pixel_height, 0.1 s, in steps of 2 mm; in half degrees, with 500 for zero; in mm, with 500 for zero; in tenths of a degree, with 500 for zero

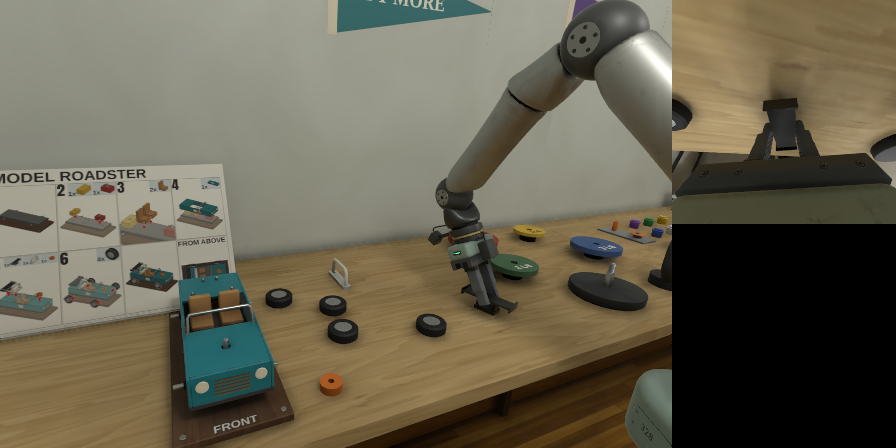R 328 378 711, 32 88 -36, 74 0 67, 31. Base. Camera 1250, 1 31 95, 100 -3 0

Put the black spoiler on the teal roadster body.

R484285448500504500492 B500500500
